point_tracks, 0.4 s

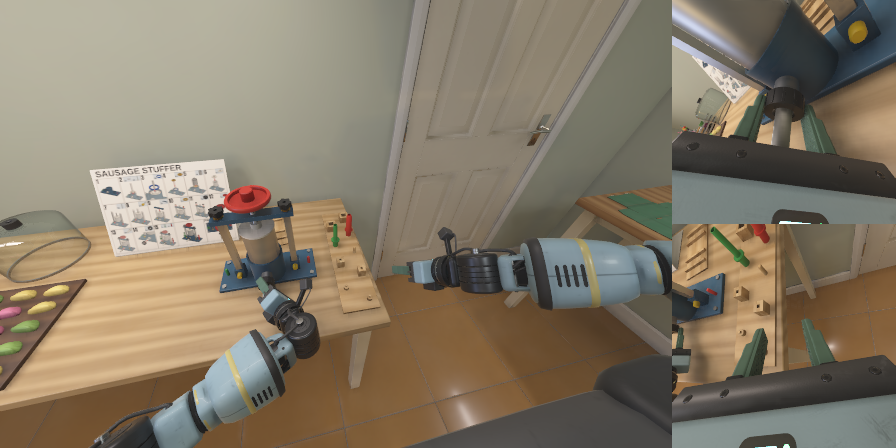R 188 123 618, -41 14 90, 91 -1 42, 44. L -197 178 641, -60 -31 73, 46 62 64, 44. Base. Head -12 40. Camera 1364, 0 -77 -64
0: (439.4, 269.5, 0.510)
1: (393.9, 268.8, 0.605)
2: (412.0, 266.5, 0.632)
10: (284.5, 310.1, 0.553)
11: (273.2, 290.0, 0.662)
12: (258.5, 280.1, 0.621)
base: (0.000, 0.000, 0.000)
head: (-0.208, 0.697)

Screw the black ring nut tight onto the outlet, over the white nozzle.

0: (439.3, 269.4, 0.511)
1: (393.8, 268.7, 0.605)
2: (411.9, 266.4, 0.632)
10: (284.7, 310.2, 0.554)
11: (274.4, 290.9, 0.666)
12: (257.2, 279.1, 0.617)
head: (-0.210, 0.696)
